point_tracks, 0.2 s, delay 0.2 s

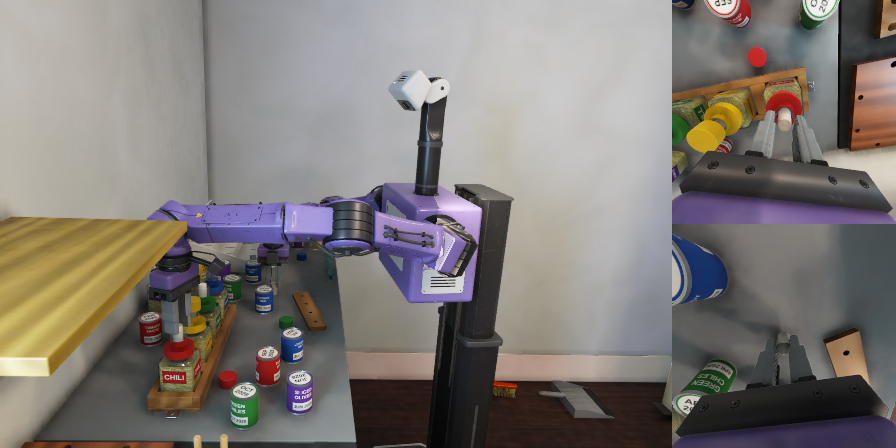R -199 186 1539, -3 97 26, 100 2 4, 18. L -320 202 978, -4 96 26, -33 23 -91, 27. Base. Camera 627, 4 -96 -26
0: (272.5, 245.6, 1.508)
1: (266.5, 281.4, 1.539)
2: (278.6, 281.6, 1.540)
10: (173.7, 267.0, 0.947)
11: (169.2, 327.8, 0.956)
12: (183.9, 318.0, 1.000)
base: (0.000, 0.000, 0.000)

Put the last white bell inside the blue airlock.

0: (272.8, 243.3, 1.506)
1: (267.4, 279.2, 1.537)
2: (278.4, 279.4, 1.538)
10: (173.6, 264.1, 0.945)
11: (168.9, 325.1, 0.955)
12: (183.7, 315.3, 0.998)
